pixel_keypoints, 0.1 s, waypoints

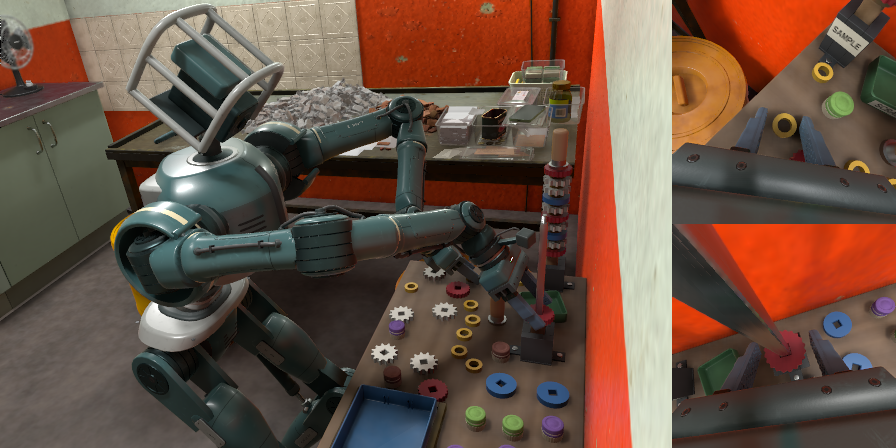R 361 152 1007, 67 74 4, -46 45 -77, 63. L 308 110 1288, 75 54 38, 14 43 -89, 43. Base. Camera 741, -12 -88 -46

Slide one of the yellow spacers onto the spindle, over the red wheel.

R657552500706607501697647500 L598529500637579507631564494 B500500500
